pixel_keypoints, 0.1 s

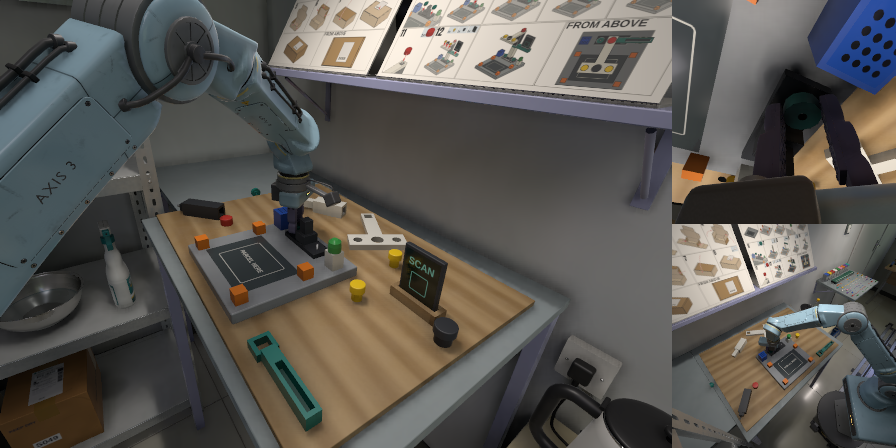R -91 5 718, -5 90 44, 27 -42 87, 26. Camera 392, 5 -89 -44

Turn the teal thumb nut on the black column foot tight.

R455421506448505515462496497
